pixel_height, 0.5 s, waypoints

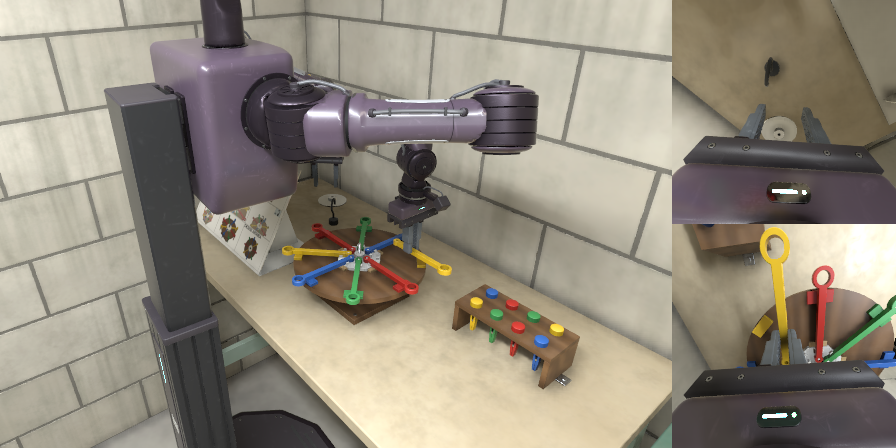R 166 578 966, 1 100 1, -80 2 -59, 11. L -38 622 1433, 0 100 0, -99 0 12, 52. Base. Camera 743, 0 47 88, 100 1 0

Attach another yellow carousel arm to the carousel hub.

R389243149498410501489 L325182121501501501500 B500500500
